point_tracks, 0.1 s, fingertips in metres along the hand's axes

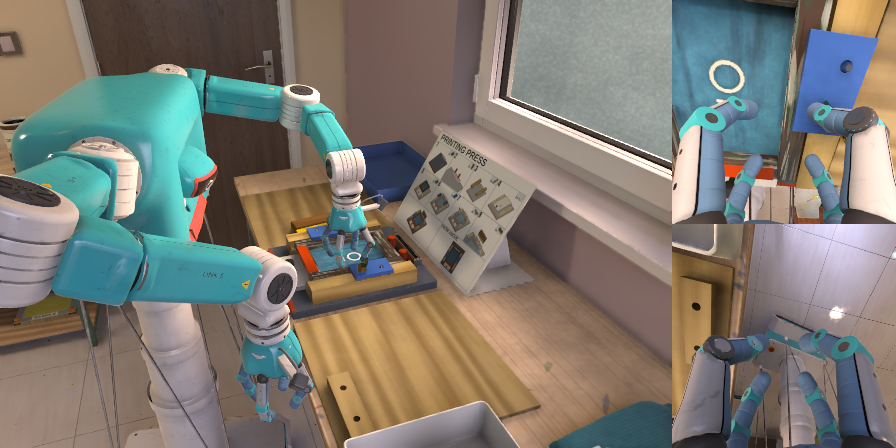R -88 257 750, 3 88 48, -97 -9 22, 40, tips 0 -27 123, 27 0 123, 0 27 123, -27 0 123. L 27 69 1152, 4 88 48, 93 14 -33, 61, tips 0 36 123, 39 0 123, 0 -39 123, -38 0 123. Base. Camera 703, -3 -88 -48
0: (267.8, 334.0, 0.693)
1: (295.0, 400.3, 0.744)
2: (256.4, 393.7, 0.757)
3 thumb: (0.000, -0.027, 0.123)
4 index: (0.027, 0.000, 0.123)
5 middle: (0.000, 0.027, 0.123)
6 ring: (-0.027, 0.000, 0.123)
10: (345.5, 206.1, 1.094)
11: (363.9, 256.3, 1.139)
12: (330.2, 250.4, 1.166)
13 thumb: (0.000, 0.036, 0.123)
14 index: (0.039, 0.000, 0.123)
15 middle: (0.000, -0.039, 0.123)
16 ring: (-0.038, 0.000, 0.123)
base: (0.000, 0.000, 0.000)

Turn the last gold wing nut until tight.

0: (267.9, 334.2, 0.693)
1: (295.1, 400.4, 0.744)
2: (256.3, 393.8, 0.757)
3 thumb: (0.000, -0.026, 0.123)
10: (353.0, 209.3, 1.080)
11: (371.6, 260.2, 1.124)
12: (336.7, 253.8, 1.152)
13 thumb: (0.000, 0.038, 0.123)
15 middle: (0.000, -0.038, 0.123)
